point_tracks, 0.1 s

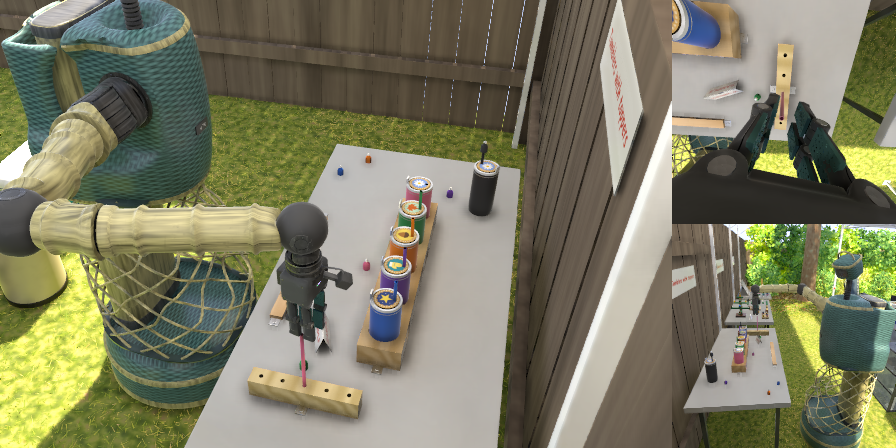R -54 186 1209, 1 78 63, -47 56 -69, 23. Base. Camera 1147, -1 -78 -63
0: (303.6, 275.9, 1.133)
1: (311.8, 314.9, 1.223)
2: (300.3, 330.3, 1.194)
base: (0.000, 0.000, 0.000)

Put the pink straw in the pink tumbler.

0: (303.6, 277.4, 1.136)
1: (311.8, 316.2, 1.226)
2: (300.4, 331.6, 1.196)
